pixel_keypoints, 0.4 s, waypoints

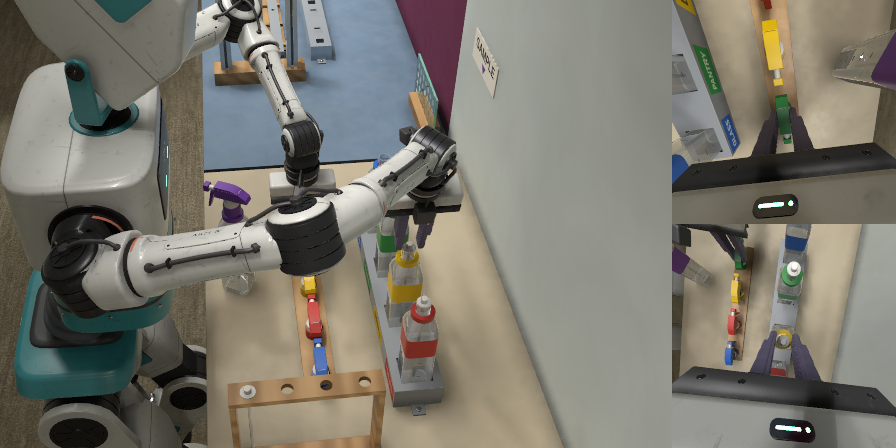R 130 29 1421, -5 54 84, 99 -8 11, 28. L -69 28 1692, -2 73 68, -99 8 -10, 21. Base. Camera 1241, 2 -73 -68

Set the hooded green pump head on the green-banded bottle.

R581455491555514491590510492 L466443491459508491474506491 B500500500
